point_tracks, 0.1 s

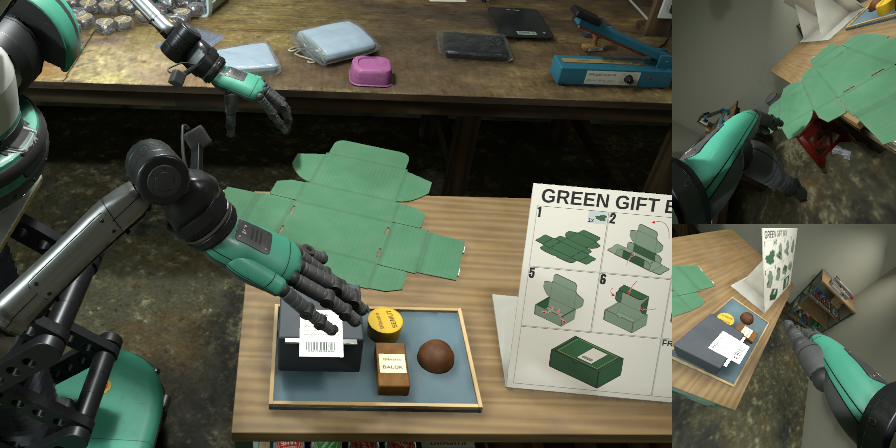R -77 96 795, -6 77 64, 100 6 2, 28, tips 56 104 74, 26 141 100, 4 153 102, -18 145 97, -40 119 90. L -159 -191 1399, 19 78 60, -97 6 24, 96, tips 15 12 123, 21 -106 124, 4 -106 126, -13 -107 122, -28 -104 102. Base. Camera 1639, 6 -77 -64
0: (267.6, 226.8, 0.719)
1: (247.1, 305.3, 0.795)
2: (288.8, 307.7, 0.796)
3: (0.056, 0.104, 0.074)
4: (0.026, 0.141, 0.100)
5: (0.004, 0.153, 0.102)
6: (-0.018, 0.145, 0.097)
7: (-0.040, 0.119, 0.090)
10: (240.0, 74.6, 1.327)
11: (229.7, 130.9, 1.413)
12: (283.7, 125.8, 1.385)
13: (0.015, 0.012, 0.123)
14: (0.021, -0.106, 0.124)
15: (0.004, -0.106, 0.126)
16: (-0.013, -0.107, 0.122)
17: (-0.028, -0.104, 0.102)
base: (0.000, 0.000, 0.000)

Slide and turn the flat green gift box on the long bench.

0: (268.0, 226.2, 0.719)
1: (247.4, 304.8, 0.795)
2: (289.2, 307.3, 0.796)
4: (0.026, 0.144, 0.097)
6: (-0.017, 0.144, 0.098)
7: (-0.040, 0.121, 0.087)
10: (240.1, 74.7, 1.328)
11: (229.8, 130.9, 1.414)
12: (283.8, 125.8, 1.386)
base: (-0.009, 0.041, -0.062)
